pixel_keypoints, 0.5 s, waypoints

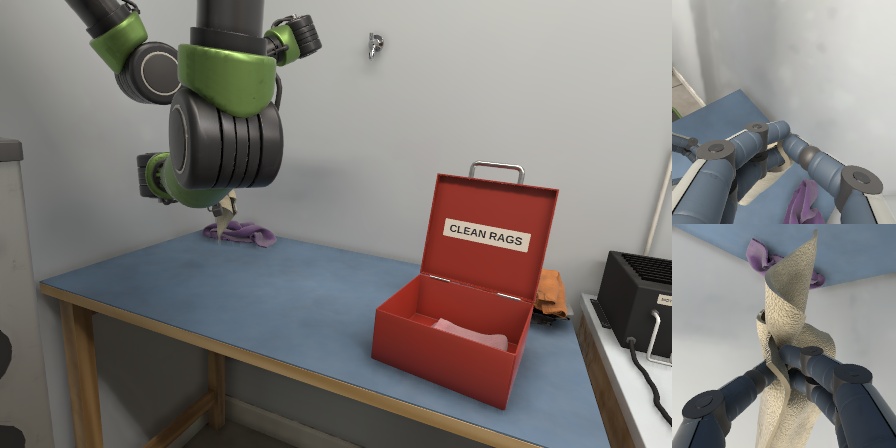R -273 -93 951, -13 6 99, -95 28 -14, 0, tips 0 -10 146, 12 5 147, -12 8 148. L -280 -325 976, -83 56 8, -27 -52 81, 0, tips 0 7 145, 12 -4 147, -12 -3 147. Base. Camera 397, 7 -97 -25

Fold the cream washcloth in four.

R368424519385440517377443518t500528484i500479488m500477487 L424253500383295503384300497t500475485i500520489m500521488 B500500500
